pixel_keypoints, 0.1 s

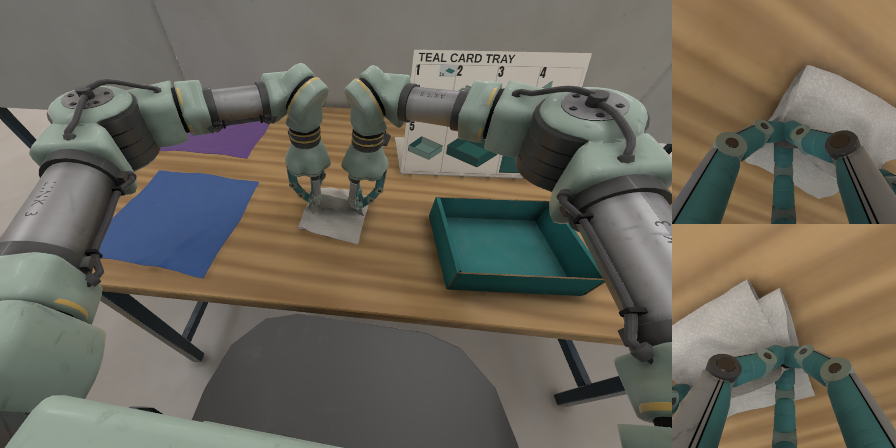R 60 -55 625, 0 66 75, 47 67 -58, 0, tips 0 -6 146, 3 3 147, -10 7 146. L -59 -65 635, 0 66 75, 59 -61 53, 1, tips 0 6 147, 5 -2 146, -11 -7 146. Base. Head 9 49. Camera 1277, 0 -66 -75

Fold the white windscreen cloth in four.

R528399496520457504528471488t500518489i476485480m522487485 L470393498479450505469464492t500480488i476514480m523514484 B500500500 E501500
